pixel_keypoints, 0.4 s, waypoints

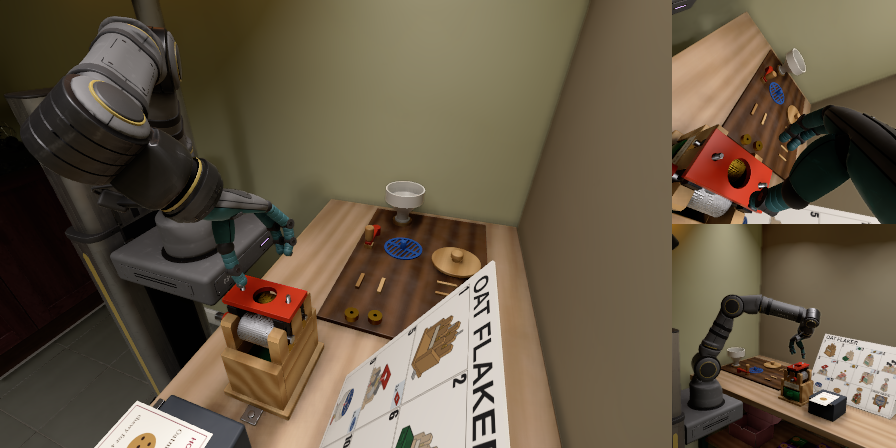R -92 47 395, 23 89 40, 58 -45 68, 59, tips 13 4 105, 18 75 105, 4 75 105. Base. Camera 453, -2 -86 -51

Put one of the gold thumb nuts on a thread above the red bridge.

R416388518405544538469517472t500499500i500500500m500501500 B500500500
